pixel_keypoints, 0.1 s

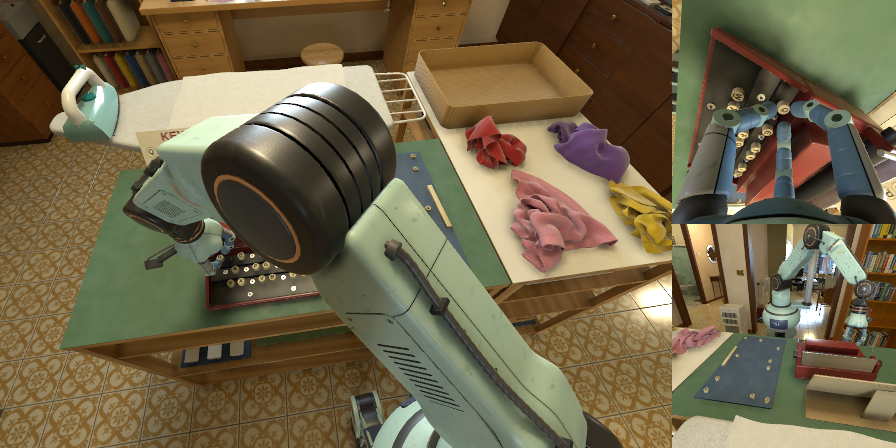R -271 70 688, -2 41 91, -15 -91 40, 19, tips 0 -18 147, 15 9 147, -15 9 147. Base. Head -8 56. Camera 1515, 0 -56 -83

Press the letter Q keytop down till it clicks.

R361514505382554506381535501t500505500i495497500m504498500 B500500500 E500499
